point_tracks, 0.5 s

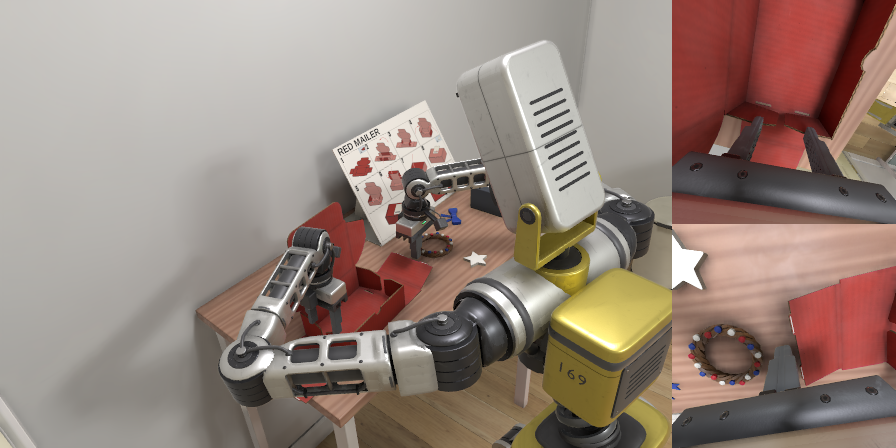R 208 76 1355, 9 82 56, -64 48 -60, 0. L -24 213 1116, 11 84 53, 77 26 -58, 57. Base. Camera 843, -12 -84 -53
0: (414.9, 213.7, 1.288)
1: (416.9, 250.1, 1.361)
2: (412.7, 254.0, 1.349)
10: (316.3, 278.4, 1.052)
11: (337.6, 328.8, 1.094)
12: (310.5, 315.5, 1.138)
base: (0.000, 0.000, 0.000)

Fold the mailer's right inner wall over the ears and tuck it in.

0: (412.4, 219.1, 1.295)
1: (414.4, 256.0, 1.365)
2: (410.2, 259.8, 1.353)
10: (316.4, 284.2, 1.062)
11: (338.3, 334.3, 1.101)
12: (311.2, 321.2, 1.147)
